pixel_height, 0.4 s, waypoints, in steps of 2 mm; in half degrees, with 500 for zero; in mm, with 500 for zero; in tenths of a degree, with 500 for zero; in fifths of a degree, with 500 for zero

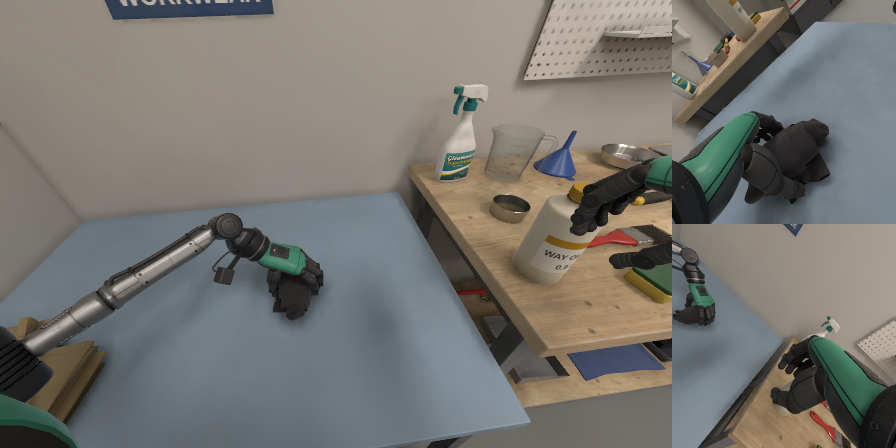R 294 204 209, -9 97 24, -34 -26 90, 30, tips 15 24 124, 21 69 125, 4 69 125, -13 70 122, -28 72 109. L -108 499 366, 5 100 0, -100 5 -5, 81, tips 15 2 124, 21 -92 125, 4 -96 125, -13 -96 122, -28 -96 106. Base. Head 14 33. Camera 1316, -2 63 77, 100 3 0

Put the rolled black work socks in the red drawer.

R603240556500500500501t500500500i500500500m500500500r500500500l500501500 L293289408500500499465t500481500i500514500m500518500r500518500l500513503 B500500500
